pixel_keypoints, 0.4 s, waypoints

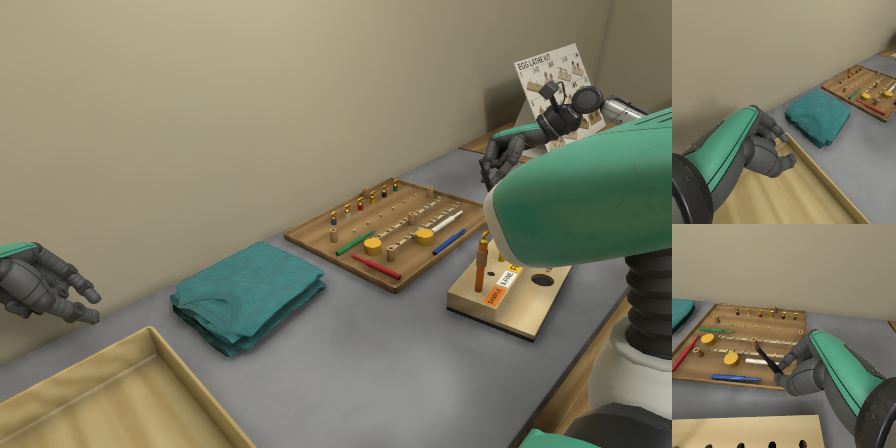R 322 -96 902, -40 90 16, -54 -37 76, 0, tips 15 37 125, 16 57 127, 7 44 63, -10 43 56, -22 41 51. L -284 92 495, 58 57 57, 39 43 -82, 11, tips 15 -28 125, 15 -65 125, 6 -44 74, -10 -40 66, -22 -39 60. Base. Camera 489, -7 -87 -48

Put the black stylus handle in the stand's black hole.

R724349497695421467684416473t501511497i502489496m500500501r500500500l500500500 L146533501252628504254609497t500500500i500500501m500500500r500500500l500500500 B500500500
